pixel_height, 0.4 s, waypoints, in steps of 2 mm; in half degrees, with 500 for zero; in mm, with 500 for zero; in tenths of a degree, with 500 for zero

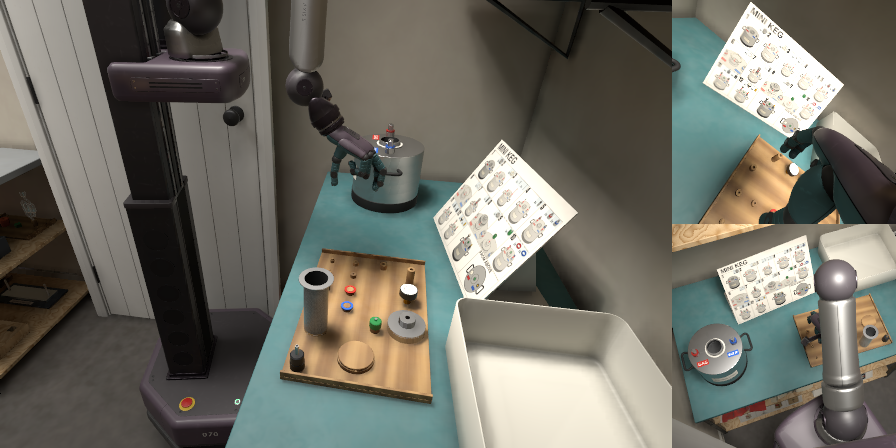R 58 380 825, 0 100 -1, 99 -1 -13, 78, tips 15 0 124, 24 93 126, 6 93 125, -10 40 66, -21 39 59. Base. Camera 1394, 2 51 86, 100 -4 0

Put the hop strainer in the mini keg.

R330229491501529500499t500500500i500500500m500500500r500500500l500500500 B500500500
